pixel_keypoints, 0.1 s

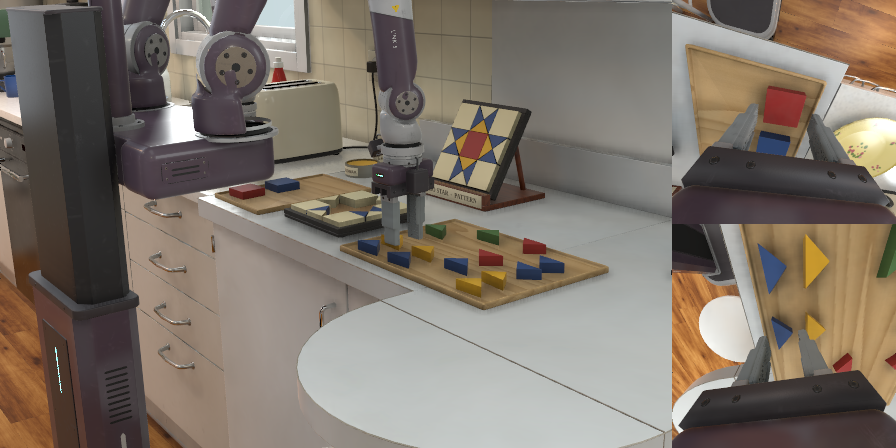R 112 17 1550, 3 96 27, 80 -19 57, 40. L -199 -114 2049, 4 96 27, -60 -19 77, 70. Base. Camera 499, -4 -96 -27

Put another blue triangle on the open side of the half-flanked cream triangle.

R565414501 L406341500 B500500500
